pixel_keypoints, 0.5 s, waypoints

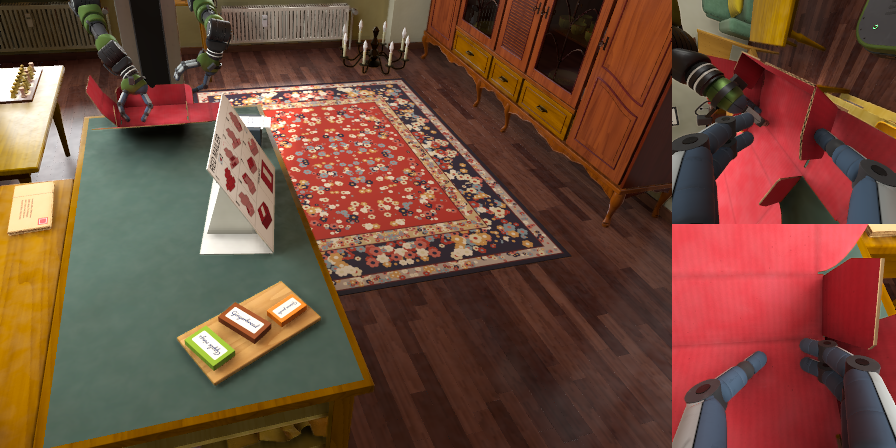R -724 -384 1925, 3 100 -1, -95 3 -31, 36, tips 0 -28 146, 12 25 147, -12 25 146. L -564 -528 2004, -77 63 8, 46 46 76, 66, tips 0 42 145, 12 -40 147, -12 -41 147. Base. Camera 942, 6 -79 -61

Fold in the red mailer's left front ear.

R299297506309346508290345505t500498501i500500500m500496500 L355268505337309503324289507t500499500i500500500m500500500 B501499500
